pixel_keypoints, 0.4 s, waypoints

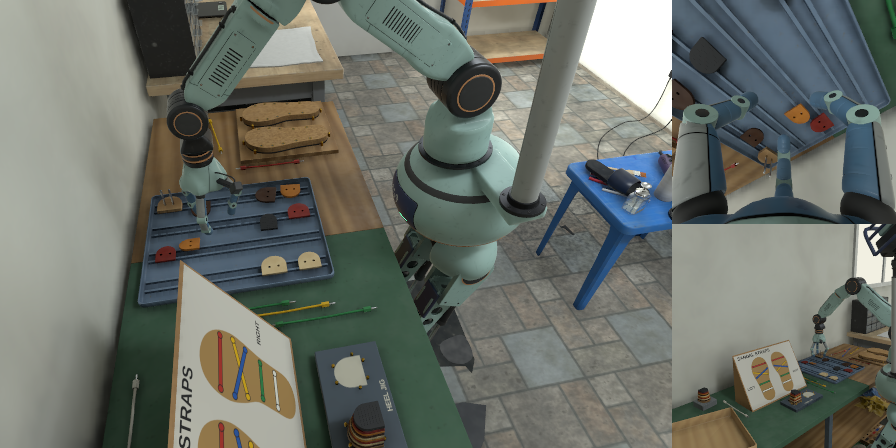R -273 -18 1016, 0 73 68, -87 33 -36, 67, tips 0 -41 147, 36 21 147, -36 21 147. Base. Camera 797, 0 -73 -69

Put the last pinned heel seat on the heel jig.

R327378578356433573321452571t500500500i500500500m500500501 B500500500
